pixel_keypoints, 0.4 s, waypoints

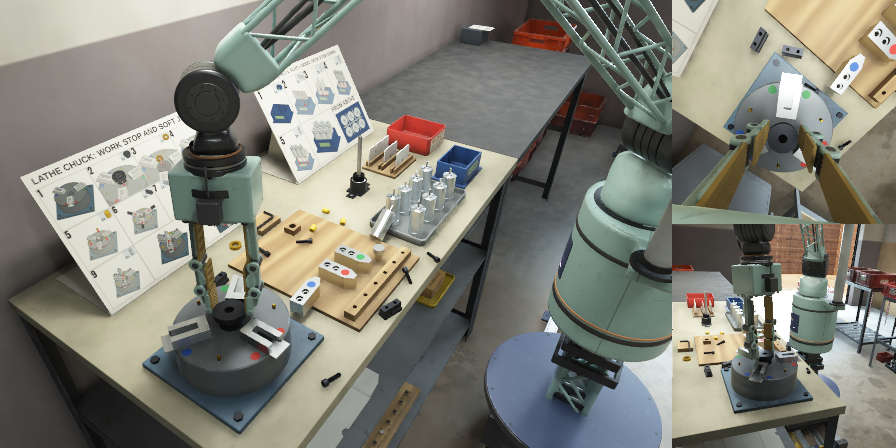R -178 124 816, -1 88 47, 100 4 -5, 54. Base. Camera 701, 1 -81 -58

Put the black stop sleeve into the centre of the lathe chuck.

R387519495376607501413610502 B500501500
